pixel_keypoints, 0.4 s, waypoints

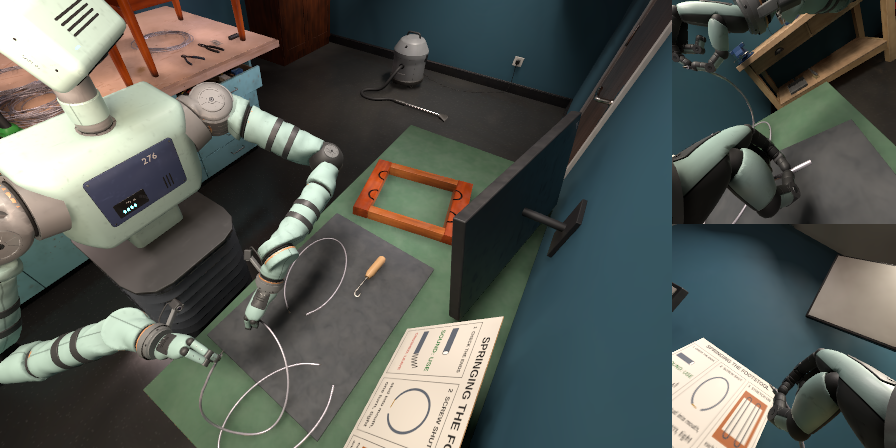R -214 253 586, 83 51 23, 43 -32 -84, 0, tips 15 32 91, 16 42 92, 6 38 52. L -199 238 790, -17 60 78, 30 -72 62, 0, tips 15 -31 91, 16 -44 92, 6 -38 53. Base. Camera 834, 1 -65 -76

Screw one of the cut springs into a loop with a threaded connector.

R329671559384716544386715538t501511494i503487489m500500500 L415630531414645532410654533t501487493i503512491m500500500 B500500500
